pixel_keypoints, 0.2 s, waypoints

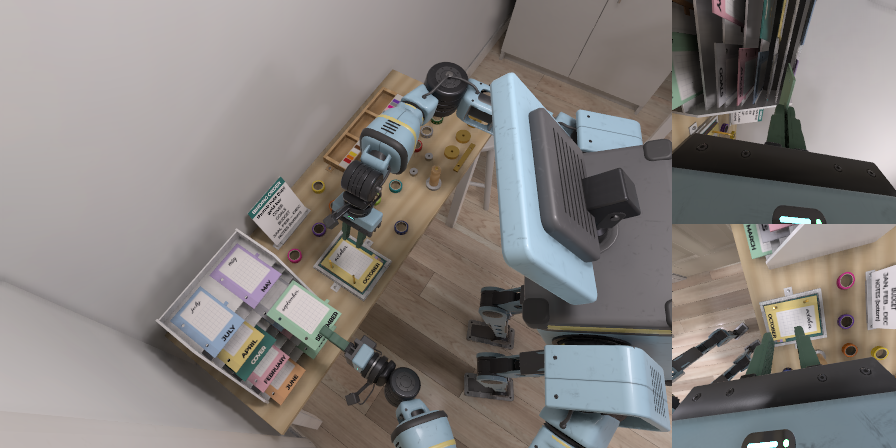R 42 37 1110, -6 62 78, -81 -49 32, 30. L -23 252 1034, -80 -50 32, -9 -43 -90, 2. Base. Camera 1224, -9 -44 -89

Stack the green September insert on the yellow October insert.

R521474500 L547690510504642506505647512 B500500500
